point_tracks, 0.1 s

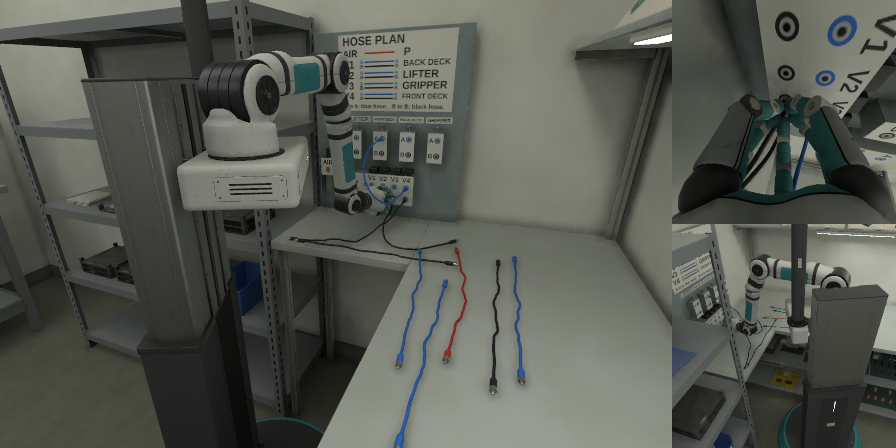R 198 -92 1385, 64 -9 76, 65 -45 -61, 10, tips 0 -13 146, 13 -4 146, 8 11 147, -8 10 146, -12 -4 146. Base. Camera 530, -2 -93 -37
0: (369.2, 199.9, 1.294)
1: (384.5, 200.4, 1.394)
2: (390.5, 196.5, 1.376)
3: (0.000, -0.013, 0.146)
4: (0.013, -0.004, 0.146)
5: (0.008, 0.011, 0.147)
6: (-0.008, 0.010, 0.146)
7: (-0.012, -0.004, 0.146)
base: (0.000, 0.000, 0.000)

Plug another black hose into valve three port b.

0: (370.0, 199.3, 1.298)
1: (385.9, 198.6, 1.396)
2: (389.8, 196.0, 1.384)
4: (0.012, -0.004, 0.147)
6: (0.001, -0.006, 0.136)
7: (-0.012, 0.008, 0.144)
